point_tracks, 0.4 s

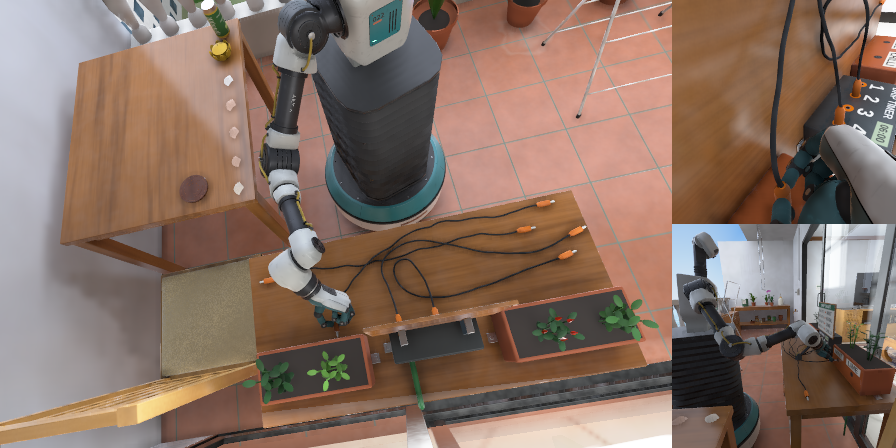R 2 268 951, 7 94 33, 98 -13 15, 3, tips 18 34 106, 18 59 109, 7 45 62, -10 43 56, -22 41 51. Base. Camera 1020, -17 -32 -93
0: (332.1, 285.5, 0.912)
1: (331.4, 327.3, 0.950)
2: (340.0, 325.8, 0.953)
3: (0.018, 0.034, 0.106)
4: (0.018, 0.059, 0.109)
5: (0.007, 0.045, 0.062)
6: (-0.010, 0.043, 0.056)
7: (-0.022, 0.041, 0.051)
base: (0.000, 0.000, 0.000)

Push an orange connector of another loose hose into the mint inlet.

0: (332.5, 288.6, 0.908)
1: (332.2, 330.3, 0.946)
2: (339.8, 329.0, 0.949)
3: (0.021, 0.060, 0.088)
4: (0.024, 0.033, 0.088)
5: (0.007, 0.044, 0.063)
6: (-0.010, 0.043, 0.055)
7: (-0.021, 0.041, 0.051)
base: (0.000, 0.000, -0.001)
